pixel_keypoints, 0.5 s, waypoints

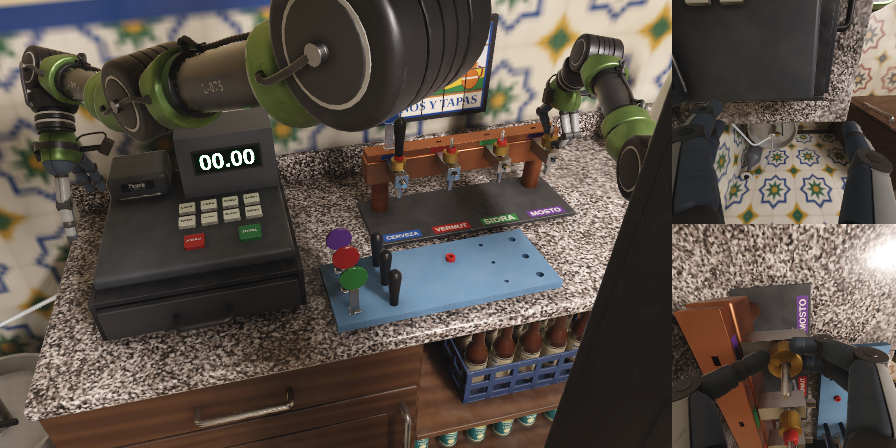R 497 -188 1230, 4 80 59, 23 57 -79, 23, tips 0 -22 127, 12 13 128, -12 23 131. L -453 -30 962, 4 80 60, 9 59 -80, 126, tips 0 75 145, 12 -74 147, -12 -74 147. Base. Camera 1687, -4 -80 -60

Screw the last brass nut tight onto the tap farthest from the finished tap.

R721303498700373494722381504t500495502i500505502m500497500 L224387501236511501259442501 B500500501
